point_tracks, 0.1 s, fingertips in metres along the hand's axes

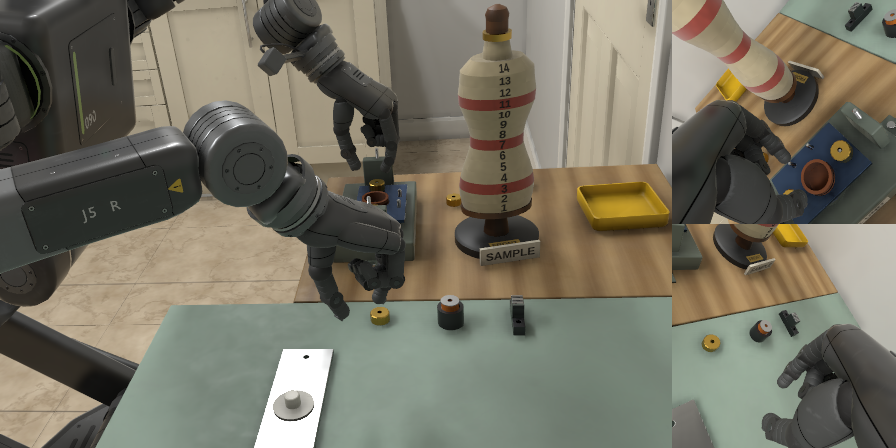R 24 74 724, 11 87 49, 88 -31 36, 15, tips 15 26 124, 15 68 126, 7 43 74, -10 40 66, -21 39 60. L 48 -86 1013, 10 87 48, -93 -8 35, 16, tips 15 -25 125, 15 -68 126, 7 -43 74, -10 -40 66, -21 -39 59. Base. Camera 518, -10 -87 -48
0: (347.4, 190.1, 0.666)
1: (343.7, 303.9, 0.718)
2: (374.3, 291.7, 0.731)
3 thumb: (0.015, 0.026, 0.124)
4 index: (0.015, 0.068, 0.126)
5 middle: (0.007, 0.043, 0.074)
6 ring: (-0.010, 0.040, 0.066)
7 little: (-0.021, 0.039, 0.060)
10: (362.2, 77.4, 0.955)
11: (357.3, 160.2, 1.019)
12: (381.7, 161.7, 1.006)
13 thumb: (0.015, -0.025, 0.125)
14 index: (0.015, -0.068, 0.126)
15 middle: (0.007, -0.043, 0.074)
16 ring: (-0.010, -0.040, 0.066)
17 little: (-0.021, -0.039, 0.059)
base: (0.000, 0.000, 0.000)

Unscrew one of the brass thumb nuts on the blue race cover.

0: (346.9, 190.3, 0.667)
1: (342.0, 304.0, 0.719)
2: (372.6, 291.9, 0.732)
5 middle: (0.006, 0.044, 0.074)
6 ring: (-0.010, 0.040, 0.065)
10: (362.3, 95.4, 0.923)
11: (356.9, 179.9, 0.987)
12: (382.5, 181.1, 0.976)
15 middle: (0.007, -0.043, 0.073)
17 little: (-0.022, -0.039, 0.059)
